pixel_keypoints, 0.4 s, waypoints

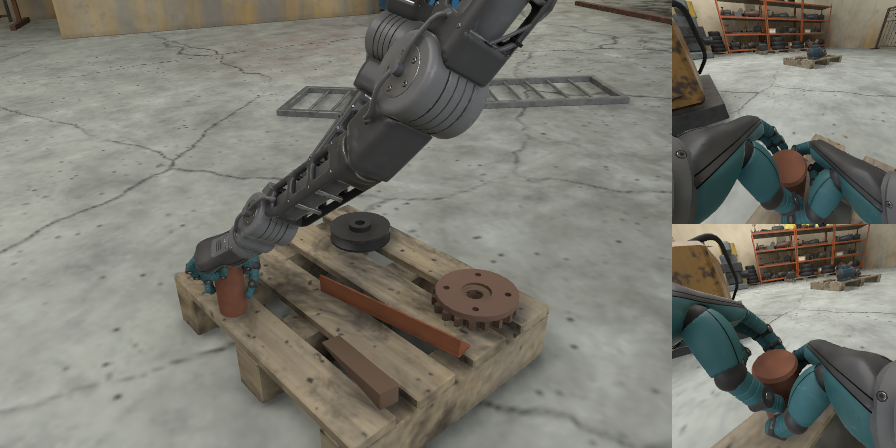R -204 126 1063, -14 97 -18, -96 -10 25, 65, tips 15 7 124, 24 87 126, 6 87 125, -10 40 66. L -208 87 1036, 0 52 86, 100 -6 3, 65, tips 15 -7 125, 24 -87 126, 6 -87 125, -10 -40 66. Base. Camera 780, -4 -88 -48

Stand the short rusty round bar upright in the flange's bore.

R405504499t500500500i500500500m500500500r500499499 L377519501414563501366569501t500501500i500500500m500501500r500500499 B500500500
